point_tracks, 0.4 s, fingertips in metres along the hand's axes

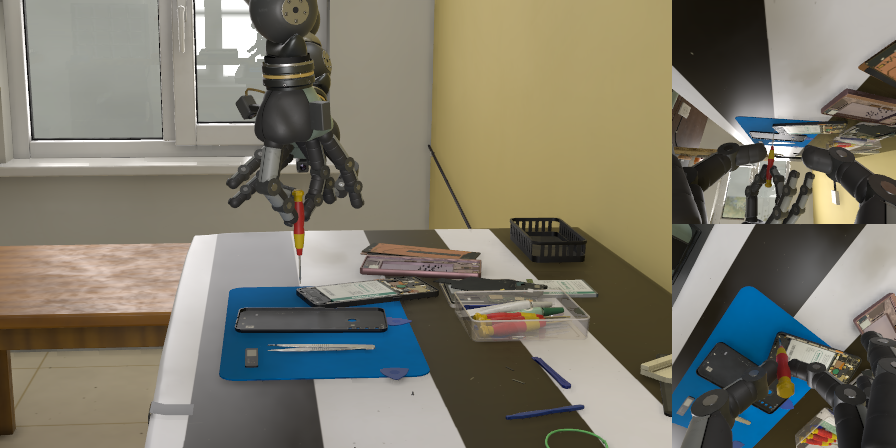R -45 -17 1171, 6 96 28, 69 -24 69, 6, tips 0 -13 144, 23 78 145, 0 10 146, -23 78 145. L -36 -36 1350, 4 84 -54, 100 -1 5, 29, tips 0 25 129, 23 -102 129, 0 -22 131, -23 -103 129. Base. Camera 1051, 0 -97 -22
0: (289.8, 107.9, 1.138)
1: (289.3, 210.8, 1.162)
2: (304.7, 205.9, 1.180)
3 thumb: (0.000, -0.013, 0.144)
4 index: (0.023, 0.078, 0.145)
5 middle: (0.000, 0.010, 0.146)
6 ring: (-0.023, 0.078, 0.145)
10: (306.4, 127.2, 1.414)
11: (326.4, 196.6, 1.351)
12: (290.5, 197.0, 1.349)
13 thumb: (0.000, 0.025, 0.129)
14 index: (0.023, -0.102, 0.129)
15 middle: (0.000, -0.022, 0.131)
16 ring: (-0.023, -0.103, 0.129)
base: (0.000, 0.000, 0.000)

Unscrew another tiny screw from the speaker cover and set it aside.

0: (290.0, 112.3, 1.139)
1: (291.2, 214.4, 1.165)
2: (303.2, 210.5, 1.179)
3 thumb: (0.000, 0.005, 0.136)
5 middle: (0.000, -0.020, 0.128)
10: (306.4, 127.1, 1.414)
11: (326.4, 196.6, 1.351)
12: (290.4, 196.9, 1.349)
15 middle: (0.000, -0.022, 0.130)
16 ring: (-0.023, -0.102, 0.130)
